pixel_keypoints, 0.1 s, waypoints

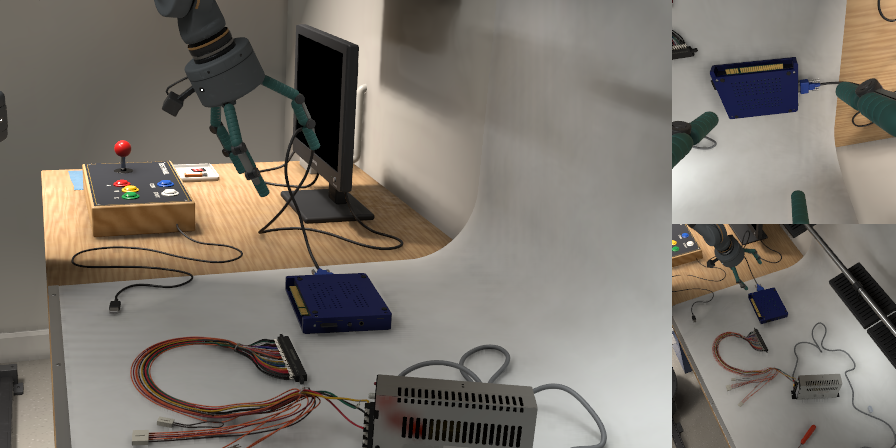R -92 -79 1343, 39 81 44, -73 -2 69, 128. Base. Camera 563, 4 -95 -31

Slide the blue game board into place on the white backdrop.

done
